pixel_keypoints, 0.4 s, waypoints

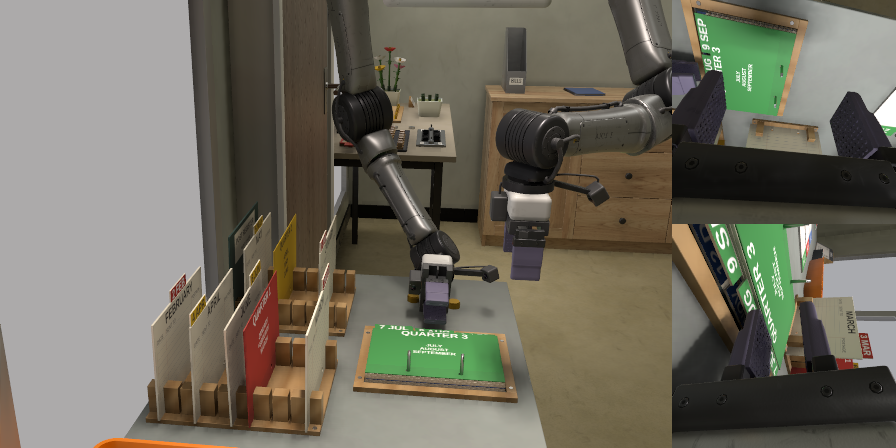R 173 146 1241, -11 50 -86, 2 -86 -51, 29. L 265 47 1027, 0 94 33, -12 33 -94, 94. Camera 593, 0 -95 -32

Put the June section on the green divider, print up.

R585559484593637487599617491 L690427499
